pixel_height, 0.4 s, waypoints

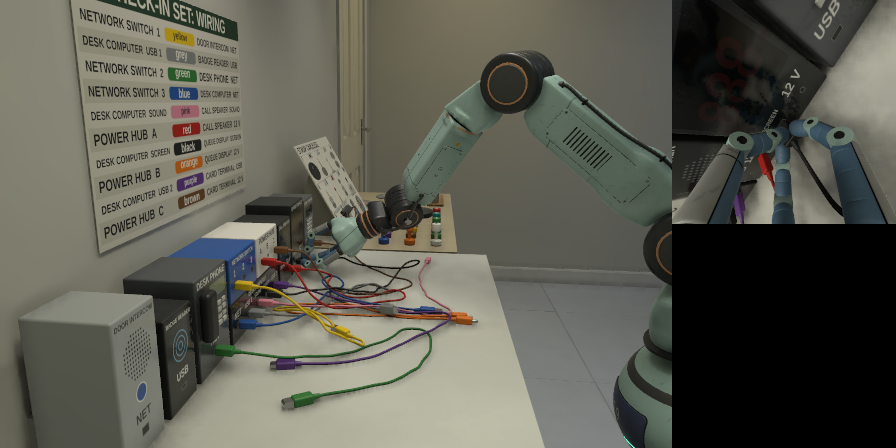R -72 344 1185, -85 49 20, 47 87 -11, 8, tips 0 -2 144, 15 7 145, -16 7 145. Base. Camera 381, 0 22 98, 100 1 0

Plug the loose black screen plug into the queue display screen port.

R300256036500500500498t500506497i471490481m530490480 B500500500
